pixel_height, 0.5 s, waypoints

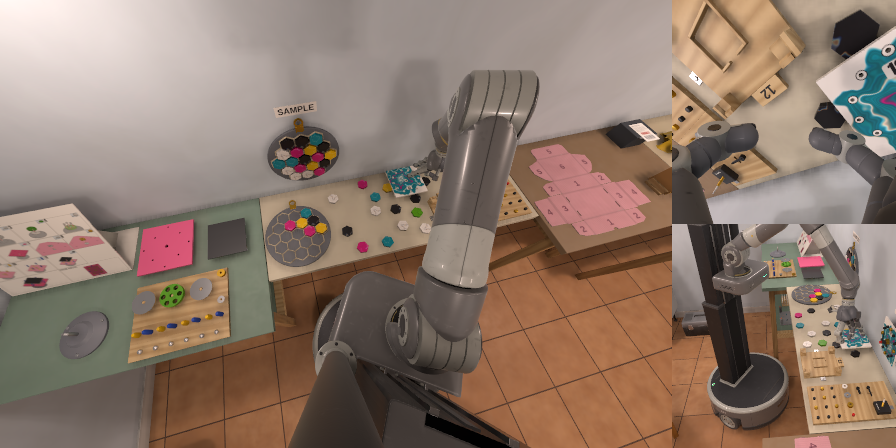R 446 775 587, 33 95 3, -81 26 52, 46, tips 0 -36 158, 30 124 157, 0 34 160, -30 122 159. Base. Head 19 64. Camera 878, 0 90 43, 100 0 0

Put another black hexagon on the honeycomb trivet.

R458176081500496494501t500500500i500500500m500499500r500503497 B500500500 E499500
